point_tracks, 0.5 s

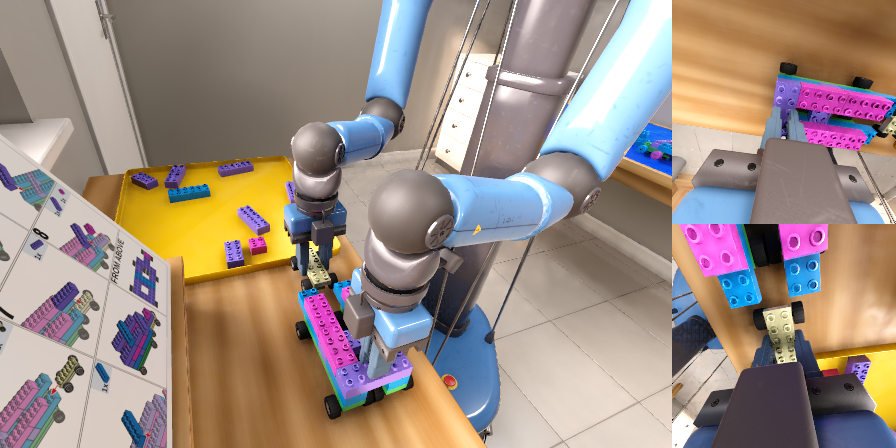R -41 73 631, -7 82 57, -92 17 -35, 30. L 50 172 436, -7 82 57, -38 -55 74, 12. Base. Camera 472, 7 -82 -57
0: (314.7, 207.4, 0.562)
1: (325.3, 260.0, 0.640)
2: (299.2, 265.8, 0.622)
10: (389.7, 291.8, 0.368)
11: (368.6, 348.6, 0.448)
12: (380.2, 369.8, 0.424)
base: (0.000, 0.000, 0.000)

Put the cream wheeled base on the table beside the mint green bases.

0: (316.1, 219.6, 0.569)
1: (318.4, 271.7, 0.641)
2: (308.2, 274.0, 0.634)
10: (389.8, 294.7, 0.370)
11: (368.9, 350.7, 0.450)
12: (380.4, 371.8, 0.427)
